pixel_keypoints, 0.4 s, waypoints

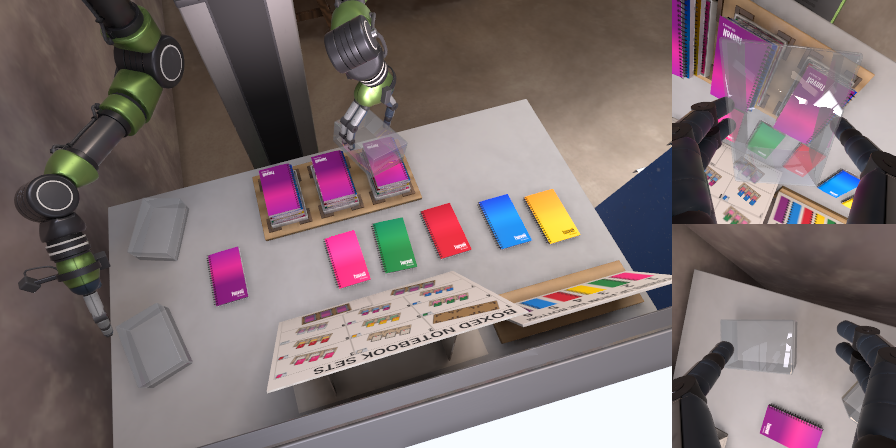R -466 161 747, -14 71 69, -60 -62 51, 102, tips 0 -60 146, 12 59 147, -12 59 146. L 74 -210 869, -5 59 81, 81 -45 38, 94, tips 0 55 146, 12 -56 147, -12 -56 147. Base. Camera 881, -6 -40 -91

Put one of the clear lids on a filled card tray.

R243563500273658498255588502t500500500i500500500m500500500 L554323503570368496529384539t500488501i500511501m500510501 B500500500
